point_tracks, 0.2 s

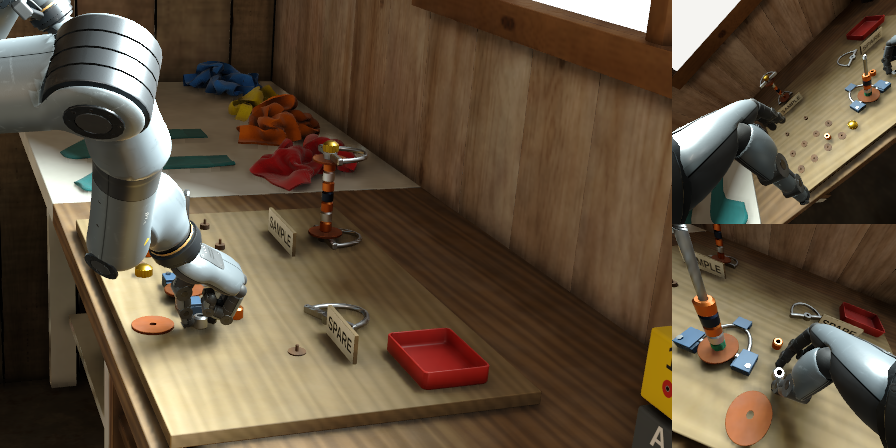R -174 123 1471, -24 79 57, 94 4 35, 8, tips 17 28 124, 25 61 125, 6 44 66, -13 42 59. L -365 -177 1687, -7 95 31, -97 0 -24, 96, tips 17 13 122, 29 -106 123, 6 -107 125, -18 -107 121. Base. Camera 630, 7 -95 -32
0: (218.9, 245.4, 1.403)
1: (191.6, 316.3, 1.466)
2: (212.7, 316.5, 1.476)
3: (0.017, 0.028, 0.124)
4: (0.025, 0.061, 0.125)
5: (0.006, 0.044, 0.066)
6: (-0.013, 0.042, 0.059)
10: (93.0, 25.6, 1.649)
11: (52.8, 104.6, 1.673)
12: (131.5, 106.3, 1.701)
13: (0.017, 0.013, 0.122)
14: (0.029, -0.106, 0.123)
15: (0.006, -0.107, 0.125)
16: (-0.018, -0.107, 0.121)
base: (0.000, 0.000, 0.000)

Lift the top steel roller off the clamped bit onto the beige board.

0: (219.0, 244.0, 1.402)
1: (190.3, 315.0, 1.465)
2: (214.3, 315.2, 1.476)
3: (0.017, 0.025, 0.124)
4: (0.025, 0.064, 0.125)
10: (93.0, 25.6, 1.649)
11: (52.7, 104.6, 1.673)
12: (131.5, 106.3, 1.701)
